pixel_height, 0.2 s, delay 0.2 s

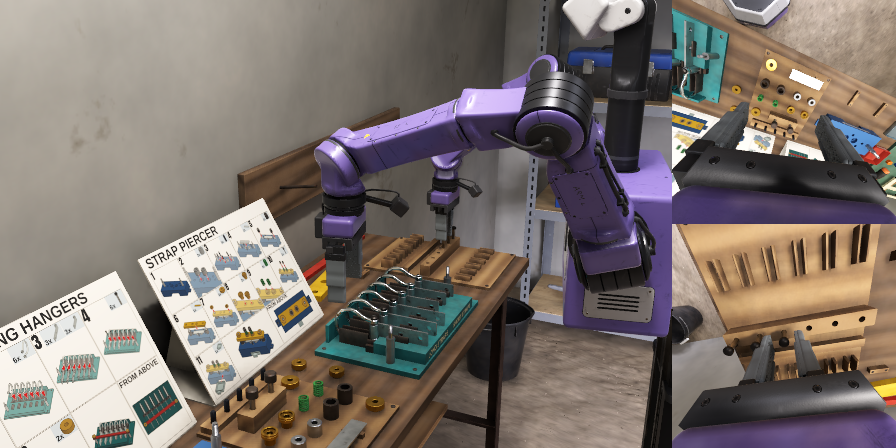R 276 690 1937, 0 100 0, -45 0 -89, 30. L 7 498 1167, 0 100 0, -26 0 -96, 94. Base. Camera 759, -1 32 95, 100 2 0

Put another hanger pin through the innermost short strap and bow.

R443232070500500500479 L344281261 B500500500
